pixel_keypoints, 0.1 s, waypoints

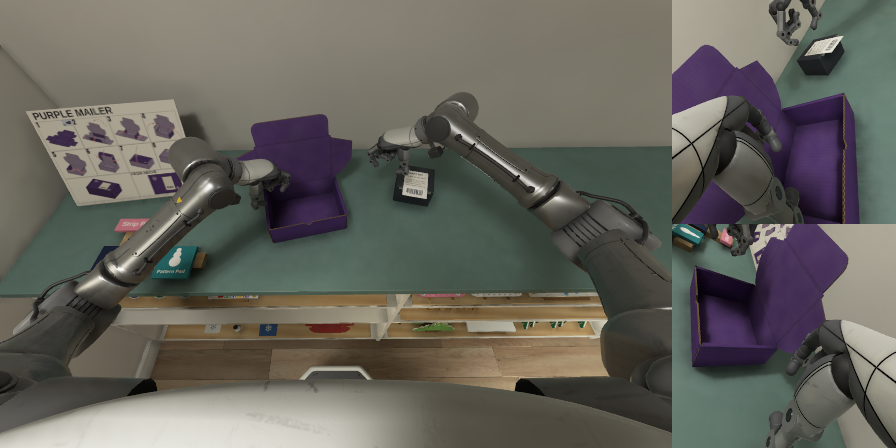R 144 -156 746, -5 55 83, -89 -40 21, 29, tips 15 19 123, 16 83 124, 7 47 80, -11 43 71. L -166 -70 697, 6 51 86, -69 64 -34, 30, tips 15 -19 122, 16 -83 124, 7 -47 80, -11 -43 71. Base. Head 0 55. Camera 703, -1 -57 -82

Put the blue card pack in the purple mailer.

R556364498554421500540413497t500500500i500500500m500499498r500500500 L421414498428469498443452498t499502501i500501500m500500500r500500499 B500500500 E503499
